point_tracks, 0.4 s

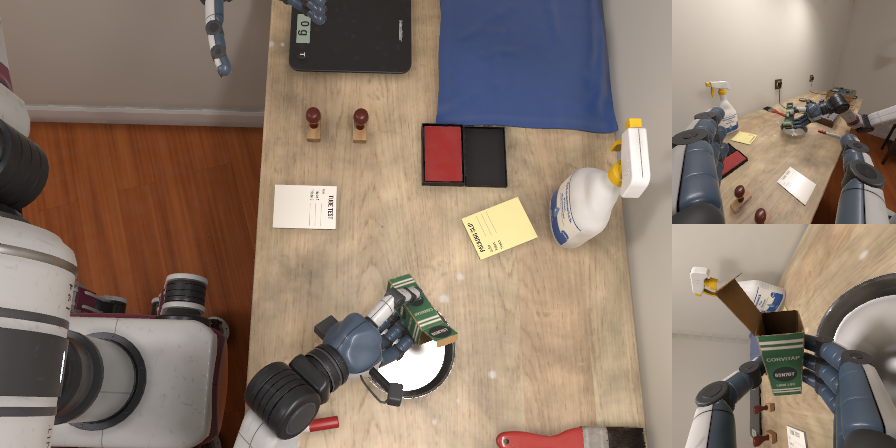R 105 120 895, 73 -42 53, -8 72 68, 32, tips 0 -25 145, 23 25 147, 0 25 147, -23 25 147. L -87 -249 816, 59 80 -16, -81 57 -15, 126, tips 0 76 145, 23 -74 147, 0 -74 147, -23 -74 147. Camera 1885, 0 -28 -96
0: (347.6, 350.5, 0.831)
1: (410.9, 294.8, 0.877)
2: (405.0, 317.6, 0.913)
3: (0.000, -0.025, 0.145)
4: (0.023, 0.025, 0.147)
5: (0.000, 0.025, 0.147)
6: (-0.023, 0.025, 0.147)
10: (218.1, -33.9, 0.835)
11: (222.4, 62.4, 0.805)
12: (314.4, 4.2, 0.827)
13: (0.000, 0.076, 0.145)
14: (0.023, -0.074, 0.147)
15: (0.000, -0.074, 0.147)
16: (-0.023, -0.074, 0.147)

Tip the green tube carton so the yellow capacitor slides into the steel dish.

0: (360.3, 354.9, 0.846)
1: (417.7, 299.8, 0.899)
2: (411.5, 313.9, 0.926)
3: (0.000, -0.017, 0.142)
4: (0.023, 0.021, 0.146)
5: (0.000, 0.021, 0.146)
6: (-0.023, 0.020, 0.146)
10: (218.0, -33.9, 0.835)
11: (222.3, 62.4, 0.806)
12: (314.3, 4.3, 0.827)
